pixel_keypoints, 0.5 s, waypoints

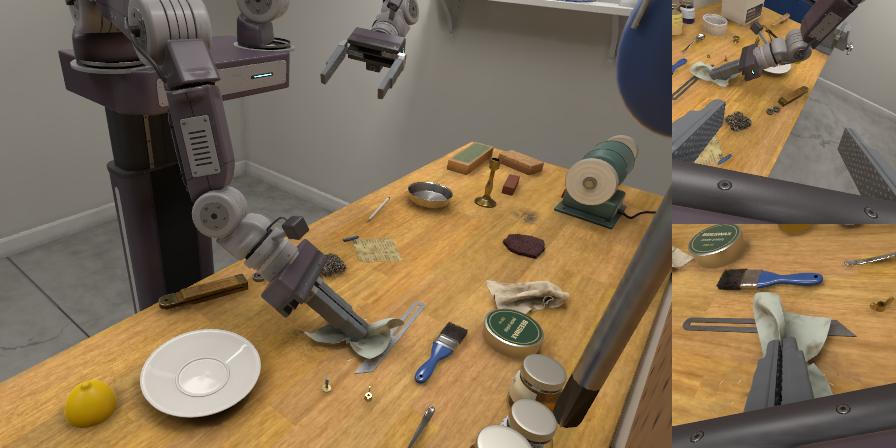R 31 155 703, 74 66 12, -27 46 -85, 2. L 34 -277 935, -42 76 -50, -91 -32 28, 110. Camera 1395, 6 -87 -49

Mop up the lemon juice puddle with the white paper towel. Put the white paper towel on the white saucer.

R461575504524645507519662502 L539237500
